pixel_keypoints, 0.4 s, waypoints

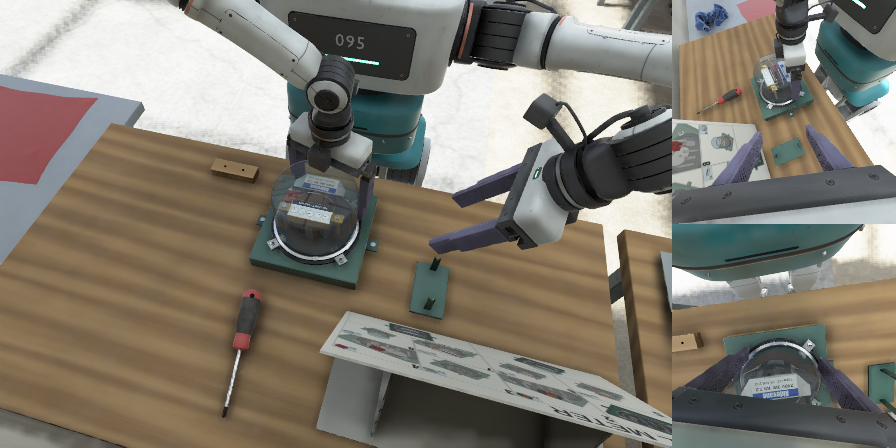R -10 -52 802, -1 54 84, 86 44 -27, 126. L 164 -4 596, -48 23 84, 49 -73 48, 80. Base. Camera 1586, 1 -54 -84

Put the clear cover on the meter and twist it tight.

R489407483461445487519498483 L686467495626466496600542497 B500500500
